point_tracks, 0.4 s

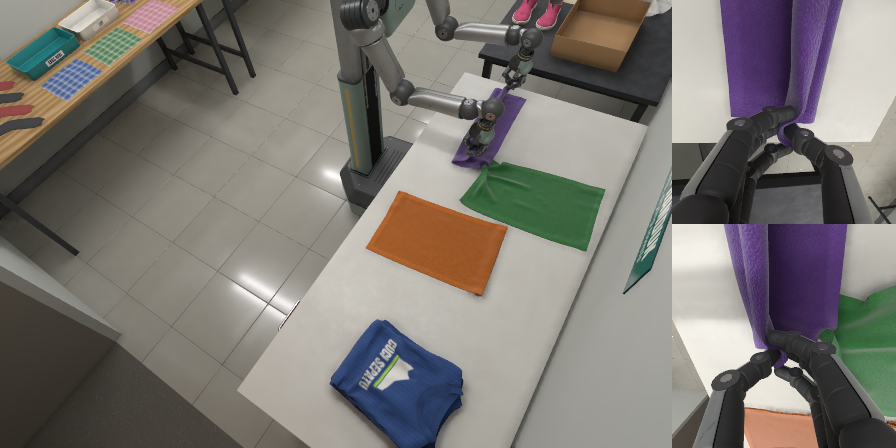R 545 -295 1729, 0 45 89, 85 47 -23, 3, tips 0 -13 145, 23 -8 143, 0 7 148, -23 -6 143. L 761 -608 1897, 1 46 89, -86 -46 24, 1, tips 0 9 144, 23 3 143, 0 -10 148, -23 6 142. Base. Camera 2266, -14 -52 -84
0: (481.9, 129.1, 1.622)
1: (470.1, 147.3, 1.732)
2: (475.4, 149.8, 1.726)
3: (0.000, -0.013, 0.145)
4: (0.023, -0.008, 0.143)
5: (0.000, 0.007, 0.148)
6: (-0.023, -0.006, 0.143)
10: (520.7, 61.0, 1.791)
11: (508.1, 81.9, 1.900)
12: (512.8, 83.7, 1.895)
13: (0.000, 0.009, 0.144)
14: (0.023, 0.003, 0.143)
15: (0.000, -0.010, 0.148)
16: (-0.023, 0.006, 0.142)
base: (0.000, 0.000, 0.000)

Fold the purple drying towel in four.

0: (491.3, 136.4, 1.626)
1: (476.1, 152.5, 1.737)
2: (480.5, 155.0, 1.734)
3: (0.000, 0.009, 0.133)
4: (0.023, -0.012, 0.140)
5: (0.000, -0.011, 0.140)
6: (-0.023, -0.010, 0.141)
10: (529.2, 68.9, 1.798)
11: (513.3, 87.6, 1.909)
12: (517.4, 89.7, 1.906)
13: (0.000, -0.012, 0.132)
14: (0.023, 0.009, 0.140)
15: (0.000, 0.009, 0.140)
16: (-0.023, 0.008, 0.141)
